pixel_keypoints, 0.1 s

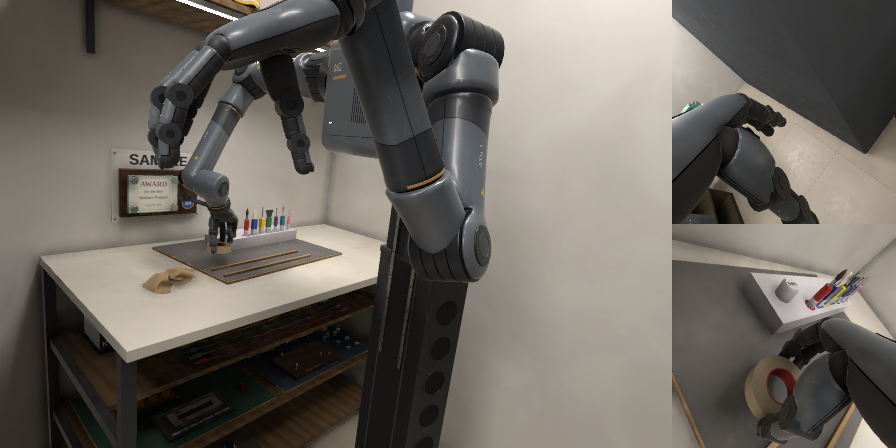R -354 64 1191, -11 98 20, 13 -18 97, 65, tips 17 4 123, 27 86 125, 6 85 124, -13 42 57. L -83 -60 340, -11 97 20, 89 1 46, 96, tips 17 13 122, 29 -106 123, 6 -107 125, -18 -107 121. Base. Camera 402, 11 -97 -20

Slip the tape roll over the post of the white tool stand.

R387457529382518534389510521t501512500i499494500m500494499r500500500 L414174500t500500500i500500500m500500500r500500500 B500500500
